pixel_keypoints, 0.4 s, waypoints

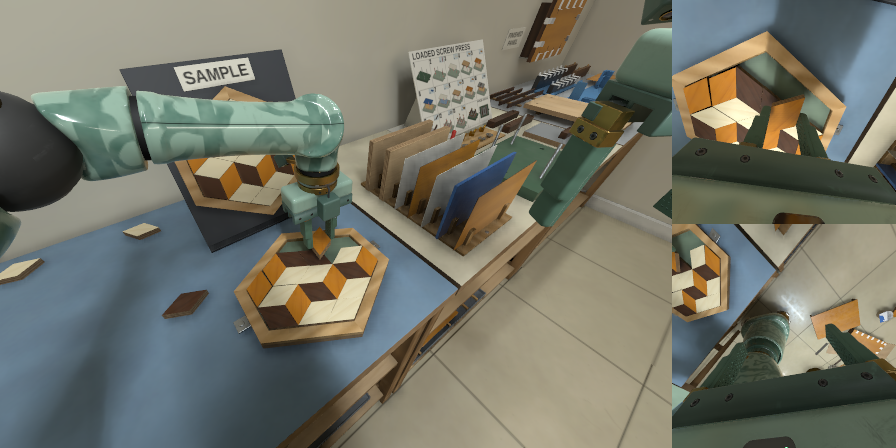R 239 -16 222, 0 73 68, 100 -5 5, 110. L -32 24 494, -2 74 67, 84 -36 42, 37. Base. Camera 419, 0 -73 -68

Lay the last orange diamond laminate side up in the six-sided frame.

R896215499 L494439535498512516489519547 B500500500
